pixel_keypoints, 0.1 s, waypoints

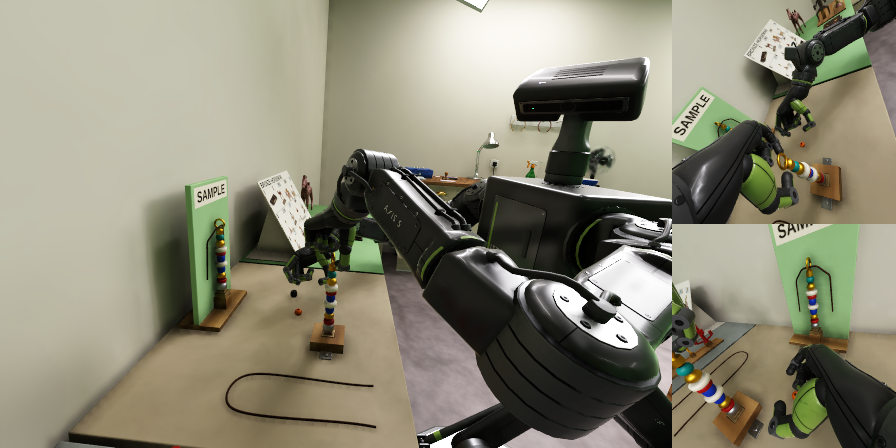R -62 146 715, 7 82 -57, -99 -3 -15, 25, tips 16 19 107, 16 75 108, 6 44 74, -10 40 66, -22 39 60. L -9 79 594, -11 95 30, 50 31 -81, 15, tips 17 -25 107, 17 -66 107, 6 -44 66, -10 -42 58, -22 -41 53. Base. Camera 408, 6 -96 -26

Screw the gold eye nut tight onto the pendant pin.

R472526501484592501462592500t500500500i500501500m500500500r500500500l500500500 L502456492501553489490541497t500499500i500499500m500501507r500501506l501502505 B500501500
